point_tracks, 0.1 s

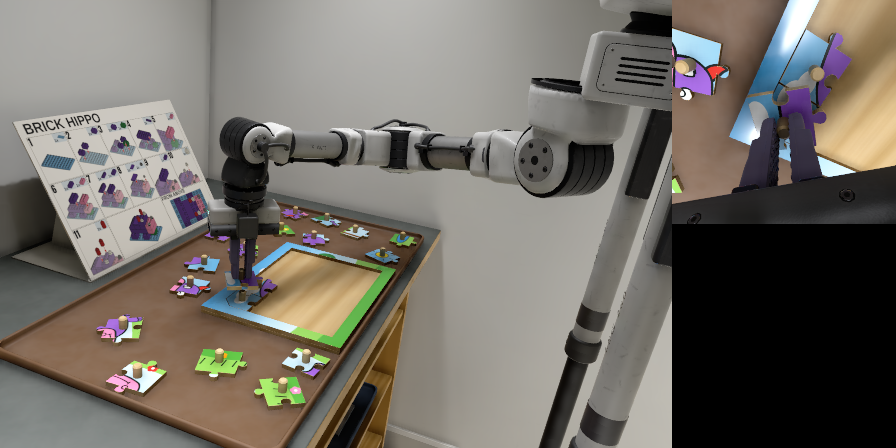R -161 78 920, -10 93 36, 94 -3 33, 11. Base. Camera 482, 10 -93 -35
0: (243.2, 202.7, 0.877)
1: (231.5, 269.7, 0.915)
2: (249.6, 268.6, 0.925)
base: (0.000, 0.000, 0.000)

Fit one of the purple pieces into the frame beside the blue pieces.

0: (261.4, 195.0, 0.923)
1: (252.7, 258.2, 0.966)
2: (263.9, 259.2, 0.966)
